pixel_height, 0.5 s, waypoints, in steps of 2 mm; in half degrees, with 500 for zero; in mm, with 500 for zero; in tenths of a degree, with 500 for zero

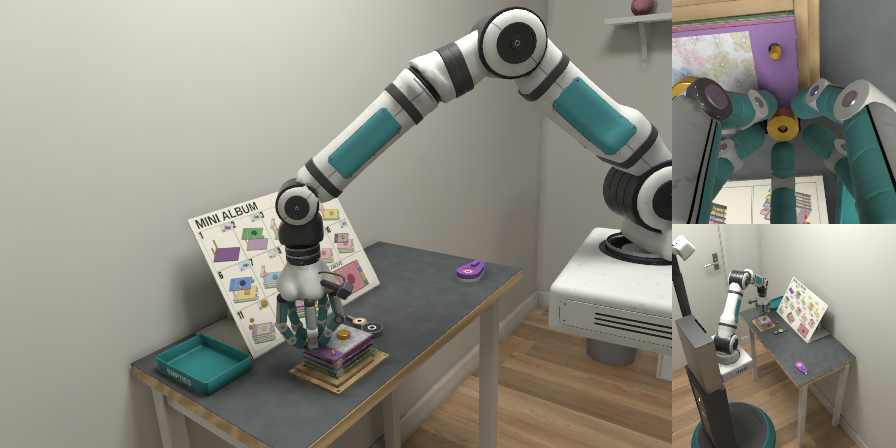R -78 466 849, 0 100 0, -99 0 17, 27, tips 0 -21 146, 21 -7 146, 13 17 146, -13 17 146, -21 -7 146. Base. Camera 1339, -2 29 96, 100 7 0

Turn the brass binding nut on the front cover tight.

R310336437500380500501t500500499i500500500m500500500r500501500l501500499 B500500500
